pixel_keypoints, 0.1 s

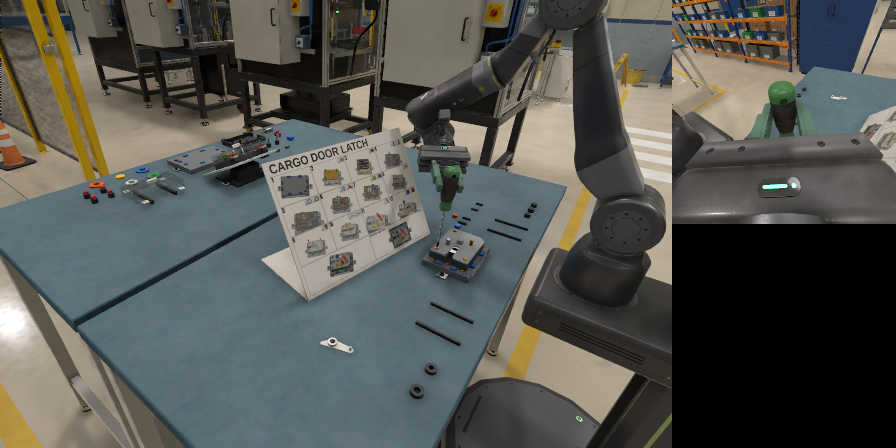R 245 -83 809, -5 71 -70, -100 -4 3, 32. Base. Camera 553, 2 -86 -52

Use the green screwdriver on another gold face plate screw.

R604396502615444503606444502 B500500500
